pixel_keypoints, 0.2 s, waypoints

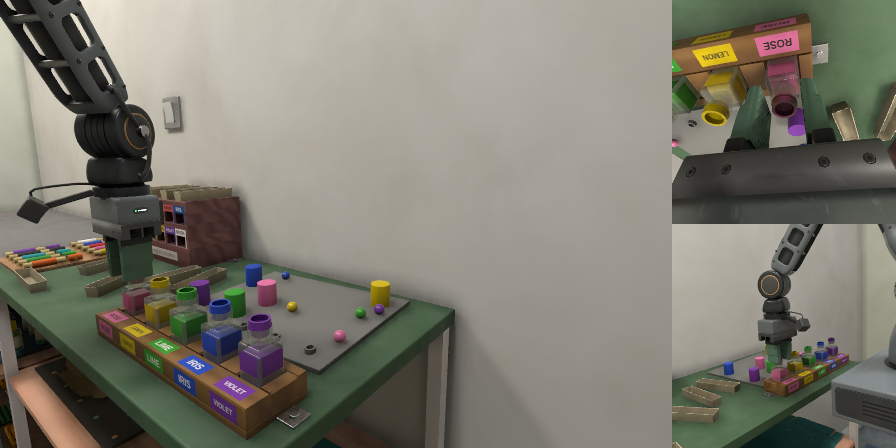R -292 62 543, 1 98 18, -78 -10 61, 31. Base. Camera 250, -1 -98 -18

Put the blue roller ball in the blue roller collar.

R291429505309559505292550505 B500500500
